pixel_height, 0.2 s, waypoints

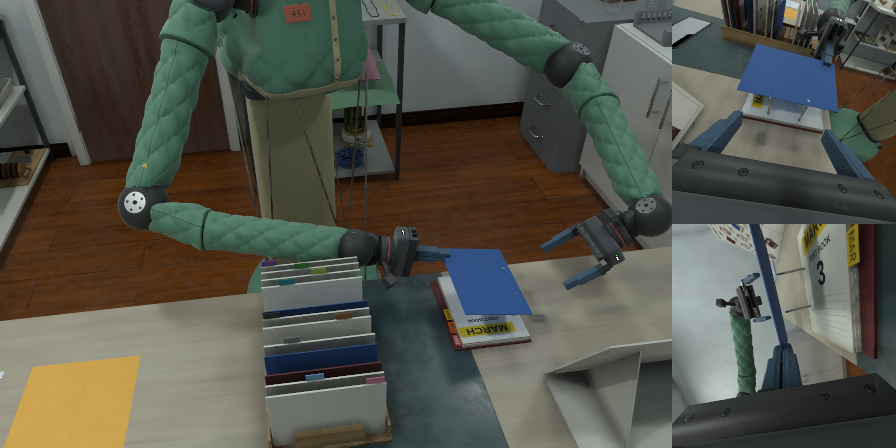R 217 903 1027, 99 15 3, -15 99 -2, 1. L 455 885 964, -84 54 -10, -12 0 99, 110. Base. Camera 1012, -2 62 79, 100 3 0

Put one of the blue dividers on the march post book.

R446256102500500500499 L557264127 B500500500
